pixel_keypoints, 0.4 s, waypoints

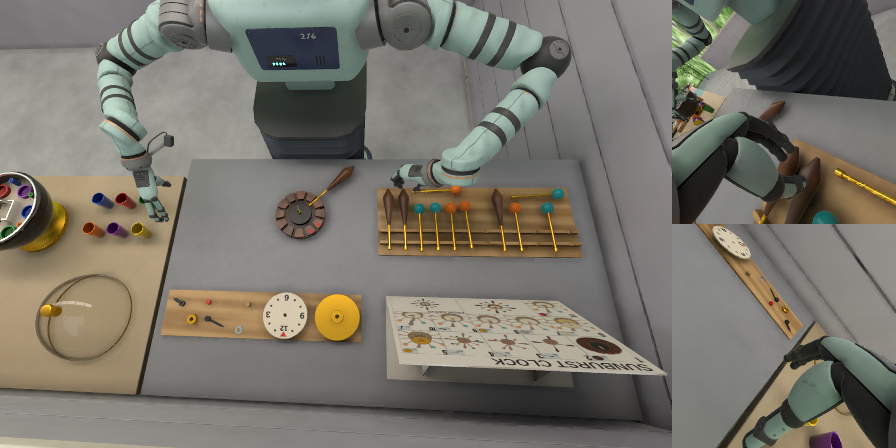R -447 -60 886, 5 35 93, 7 93 -36, 81, tips 13 -10 103, 18 89 104, 3 90 105. L 190 -99 886, 8 38 92, 90 37 -24, 26, tips 12 -20 104, 20 -59 105, 6 -59 105. Base. Camera 1619, -6 -35 -93

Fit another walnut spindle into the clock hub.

R303432500 L638420477636460477615456477t500500500i500500500m500500500 B500500500
